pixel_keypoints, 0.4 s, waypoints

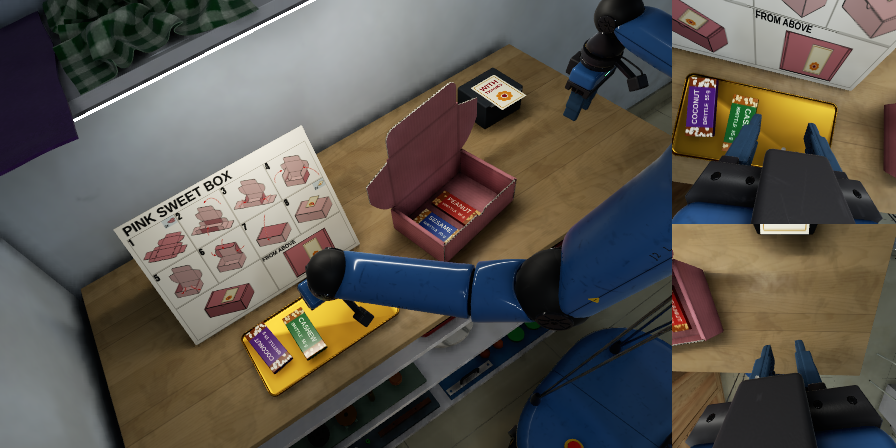R 507 -245 1042, 10 52 85, 73 -62 30, 32. L -23 130 979, -7 25 97, 82 -54 19, 62. Base. Camera 927, -19 -59 -78

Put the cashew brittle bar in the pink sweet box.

R758259499731335500745315500 L461635488477618491441652491 B500500500
